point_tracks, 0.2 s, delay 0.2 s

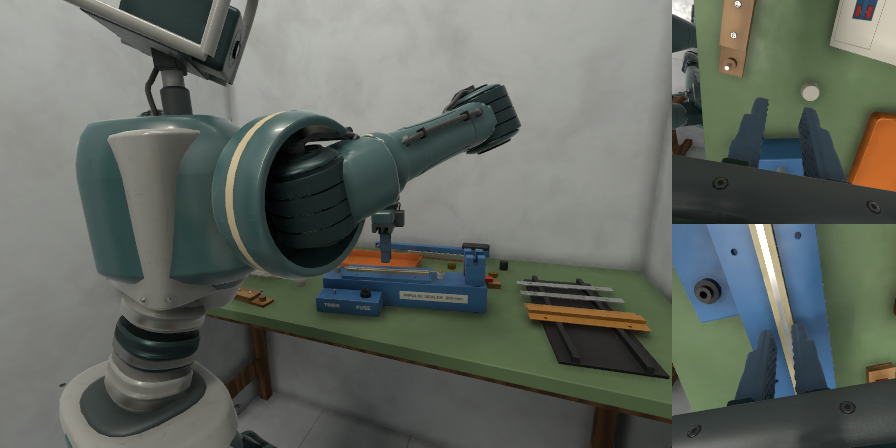R 122 78 838, 6 97 23, 27 -24 93, 15. L -172 2 918, 5 97 23, 51 -22 83, 28. Base. Camera 391, -6 -97 -23
0: (383.8, 206.9, 0.811)
1: (384.1, 257.4, 0.822)
2: (386.1, 252.8, 0.854)
10: (266.6, 178.9, 0.890)
11: (276.7, 221.9, 0.937)
12: (264.8, 225.9, 0.898)
base: (0.000, 0.000, 0.000)

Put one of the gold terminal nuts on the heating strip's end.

0: (383.8, 205.7, 0.810)
1: (384.1, 256.4, 0.821)
2: (386.1, 251.8, 0.854)
10: (266.6, 179.0, 0.890)
11: (276.7, 222.0, 0.937)
12: (264.8, 226.0, 0.898)
base: (0.002, -0.001, 0.004)
